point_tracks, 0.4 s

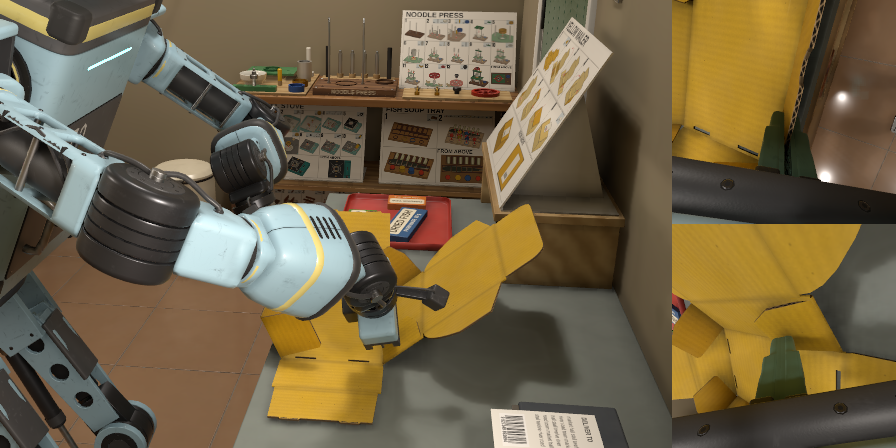R 76 148 1198, 22 45 86, 6 88 -47, 0. L -75 102 1333, 37 92 11, -91 34 23, 2. Base. Camera 610, 1 -93 -36
0: (372.9, 295.2, 1.094)
1: (387.4, 320.5, 1.203)
2: (388.6, 333.6, 1.193)
10: (259.2, 217.5, 1.320)
11: (281.6, 289.6, 1.336)
12: (294.3, 285.0, 1.330)
base: (0.000, 0.000, 0.000)

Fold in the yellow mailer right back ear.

0: (348.4, 301.6, 1.038)
1: (364.7, 327.1, 1.147)
2: (367.7, 340.9, 1.137)
10: (259.4, 217.3, 1.320)
11: (281.8, 289.4, 1.335)
12: (293.2, 285.5, 1.330)
